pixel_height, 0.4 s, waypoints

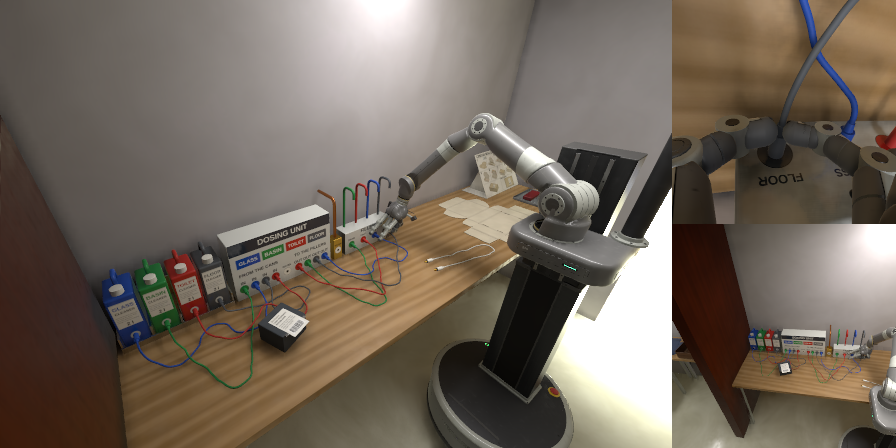R 263 791 1334, -28 96 -2, -71 -23 -67, 4, tips 0 -18 160, 30 113 166, 0 9 160, -30 112 167. Base. Camera 841, -1 48 88, 100 1 0

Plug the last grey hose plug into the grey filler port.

R389232051501500501496t500514491i500494504m500482490r500496502 B500500500
